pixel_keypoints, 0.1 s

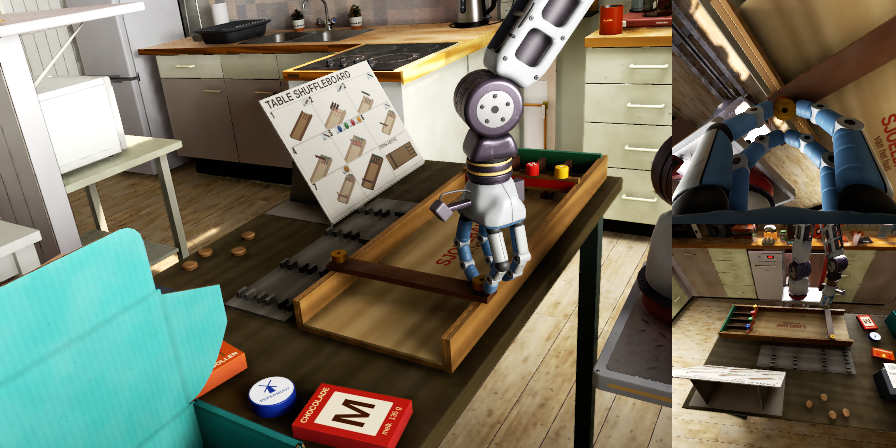R 224 73 932, 12 91 39, -41 -31 86, 20, tips 18 -17 146, 18 19 146, -18 7 143, -18 -7 143. Base. Camera 543, -12 -91 -39

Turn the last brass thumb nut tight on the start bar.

R653464490657587497655574484t500508497i500488496m500499500r500502500 B500500500
